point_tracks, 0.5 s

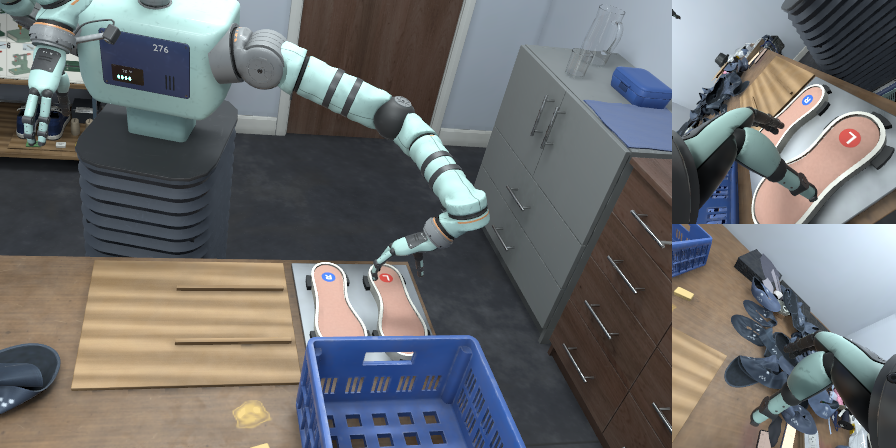R -442 -156 1043, -16 80 58, -10 57 -81, 81, tips 13 -10 103, 18 89 104, 3 90 105. L 127 100 1371, -16 78 61, 97 2 23, 81, tips 13 10 103, 18 -88 104, 3 -89 105. Base. Camera 961, 16 -80 -58
0: (44.1, 50.3, 0.973)
1: (65.2, 109.2, 1.084)
2: (36.7, 138.4, 1.002)
3: (0.013, -0.010, 0.103)
4: (0.018, 0.089, 0.104)
5: (0.003, 0.090, 0.105)
10: (410.3, 226.7, 1.298)
11: (420.3, 272.0, 1.382)
12: (373.5, 272.0, 1.359)
13: (0.013, 0.010, 0.103)
14: (0.018, -0.088, 0.104)
15: (0.003, -0.089, 0.105)
base: (0.000, 0.000, 0.000)

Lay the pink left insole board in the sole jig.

0: (44.2, 50.0, 0.974)
1: (65.3, 108.9, 1.084)
2: (36.8, 138.1, 1.003)
10: (387.6, 181.5, 1.301)
11: (399.0, 230.5, 1.383)
12: (352.0, 229.6, 1.360)
14: (0.018, -0.089, 0.105)
15: (0.003, -0.090, 0.105)
